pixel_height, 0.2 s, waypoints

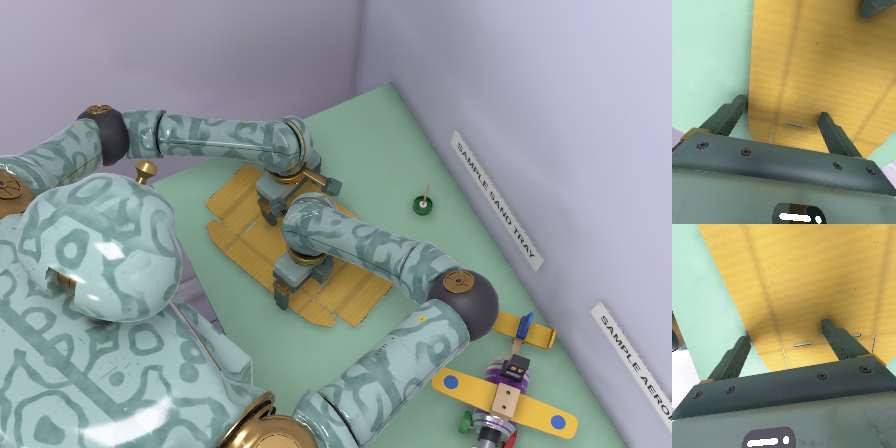R -7 1365 534, -5 100 -5, 66 7 75, 100. L -31 1365 692, 5 100 6, -66 8 -74, 100. Base. Camera 1383, 3 90 43, 100 -3 0

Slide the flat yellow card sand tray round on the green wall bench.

R302283009505500496499 L292198009495500504501 B500500500
